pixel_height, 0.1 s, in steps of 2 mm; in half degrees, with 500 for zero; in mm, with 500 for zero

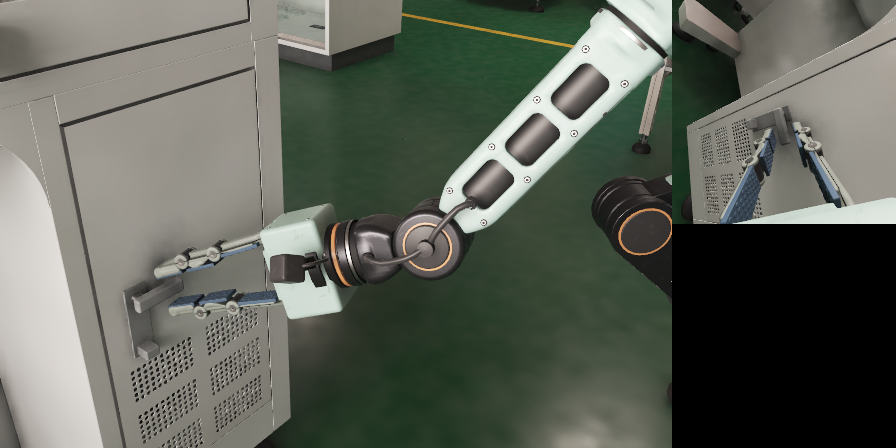R -160 426 619, -90 36 23, -30 -92 25, 31. Camera 875, 0 49 87, 100 -1 0

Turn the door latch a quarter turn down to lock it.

R181287224500501500482
